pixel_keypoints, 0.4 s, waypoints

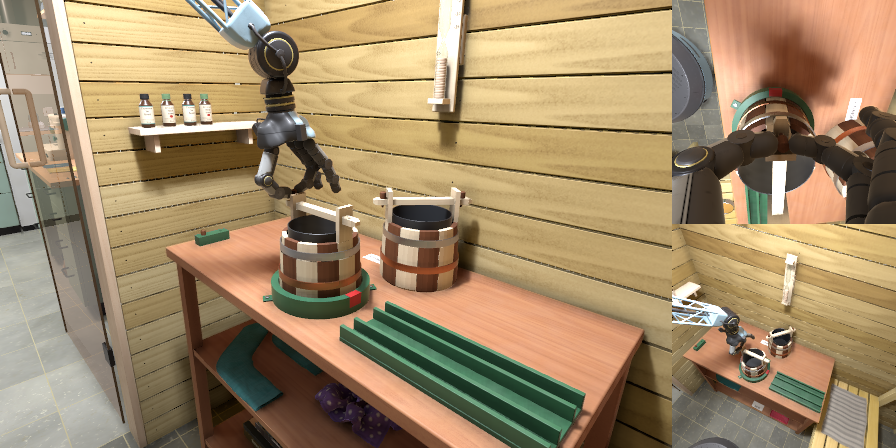R -92 -63 862, 10 92 37, 73 -32 60, 10, tips 0 -18 157, 30 94 176, 0 15 159, -30 96 176. Camera 1191, 0 -95 -31

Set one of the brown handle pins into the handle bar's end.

R449372499449459495464451503t500495500i500507497m500505500r500506496
